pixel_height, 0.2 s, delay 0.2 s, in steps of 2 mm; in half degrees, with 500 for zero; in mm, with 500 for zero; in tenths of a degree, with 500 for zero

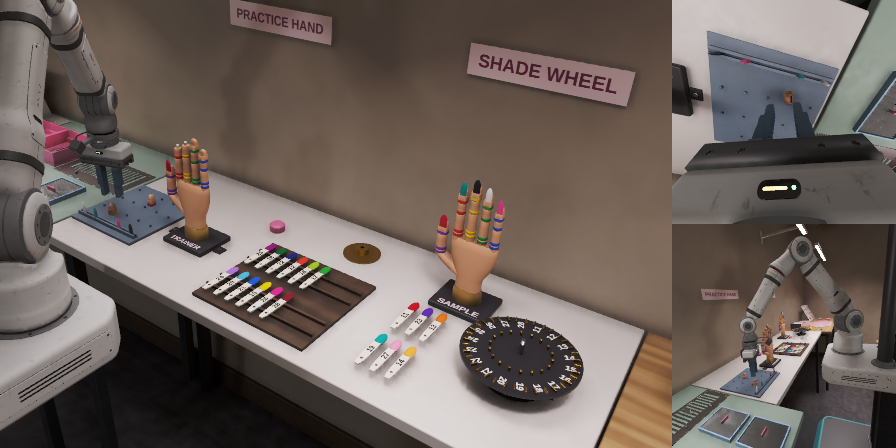R -506 686 1360, 1 100 0, -96 1 27, 27. Base. Camera 1558, 2 49 87, 100 -4 0

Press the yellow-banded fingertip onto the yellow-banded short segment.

R109193430500503501500 B500500500
